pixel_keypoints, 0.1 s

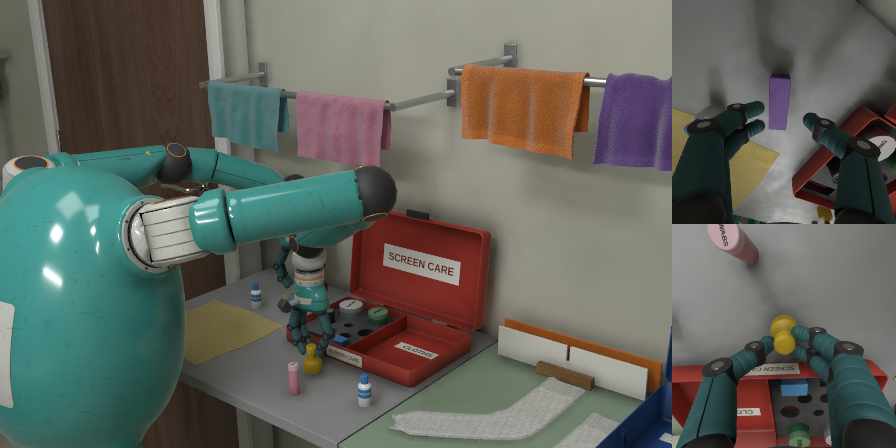R -49 256 1788, 3 95 31, -75 -18 64, 15, tips 0 -18 145, 12 16 147, -12 14 146. L -88 141 2112, 4 95 30, 96 5 -27, 42, tips 0 30 145, 12 -29 146, -12 -29 146. Base. Camera 846, -4 -95 -31

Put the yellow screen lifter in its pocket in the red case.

R473584496479666499472662493t500506498i500494498m500496499 L461515500474585500452582500t500500500i500500500m500500500
